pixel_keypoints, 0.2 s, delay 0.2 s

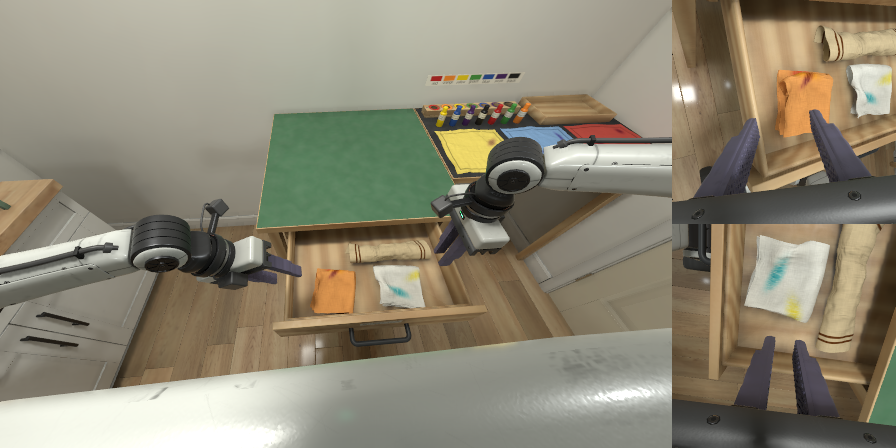R 249 73 521, 0 59 80, -7 -80 59, 21. L -119 116 514, 44 35 83, 89 -32 -33, 58. Base. Head -6 54. Camera 1321, 0 -58 -81

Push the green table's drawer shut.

R598537467583595462577565474 L369539425438558428400574441 B500500500 E499500
